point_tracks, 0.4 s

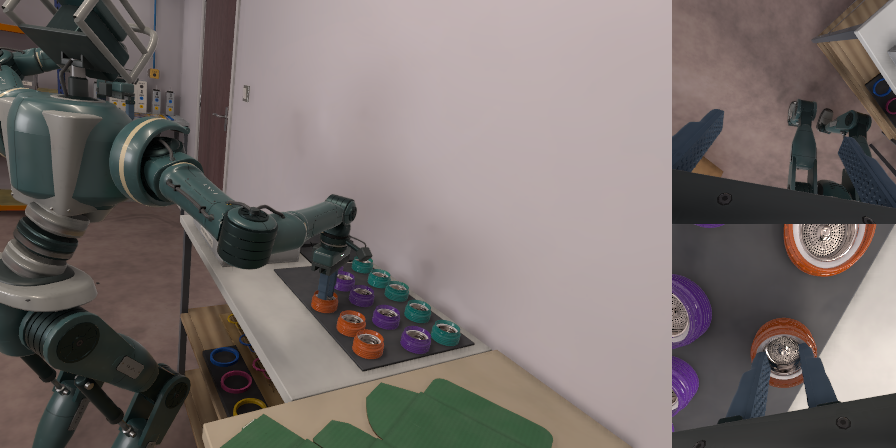R -24 166 1012, -15 94 29, -41 21 -89, 28. L -692 -323 1347, -15 94 30, 89 26 -37, 110. Base. Camera 499, 15 -94 -30
0: (332.5, 245.9, 0.977)
1: (329.2, 289.6, 1.033)
2: (320.5, 296.9, 0.990)
10: (114.5, 80.4, 1.311)
11: (129.4, 123.8, 1.323)
12: (100.4, 116.8, 1.371)
base: (0.000, 0.000, 0.000)

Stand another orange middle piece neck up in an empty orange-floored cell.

0: (333.2, 241.9, 0.974)
1: (330.4, 285.5, 1.033)
2: (320.5, 293.4, 0.985)
10: (114.7, 80.5, 1.311)
11: (129.6, 123.8, 1.323)
12: (100.6, 116.9, 1.371)
